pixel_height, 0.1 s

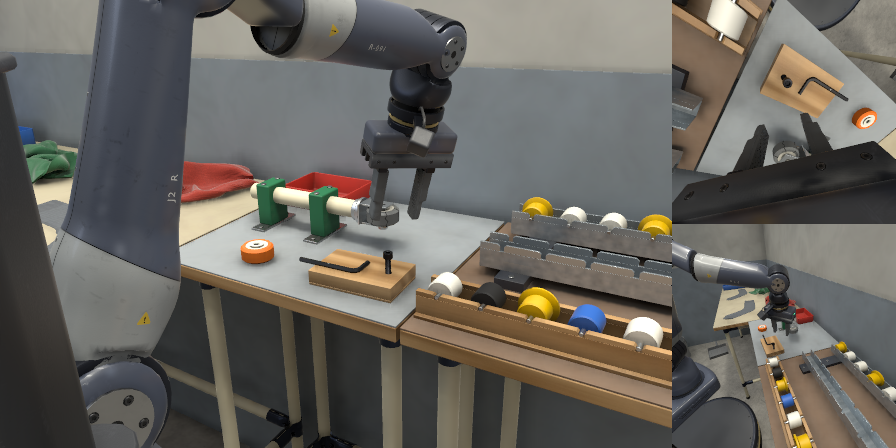R 67 287 770, -17 97 17, -95 -12 -28, 46. Base. Camera 384, -2 37 93, 100 5 0

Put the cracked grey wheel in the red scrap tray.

R396203100496550515502
